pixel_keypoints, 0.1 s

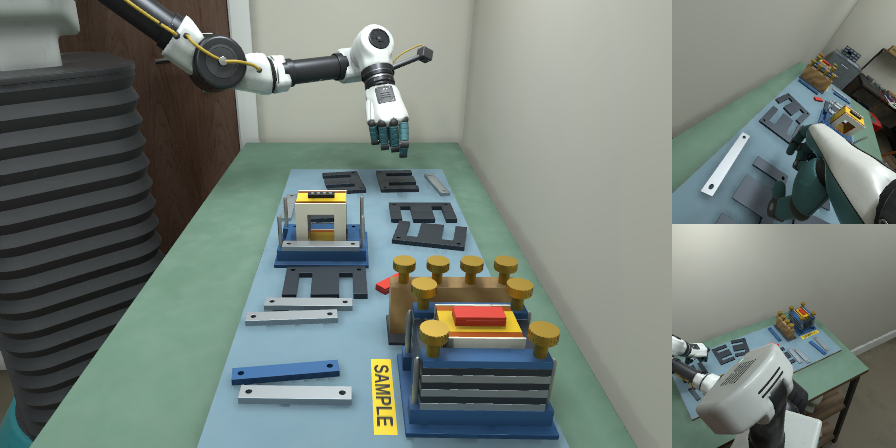R 125 -136 1063, 15 89 44, 9 43 -90, 25, tips 17 19 107, 17 75 107, 6 44 74, -10 40 66, -21 39 59. Base. Camera 398, -1 -91 -41

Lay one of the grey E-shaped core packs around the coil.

R550328535559408528562418534t500500500m500500500r500500500l501500499 B500500500
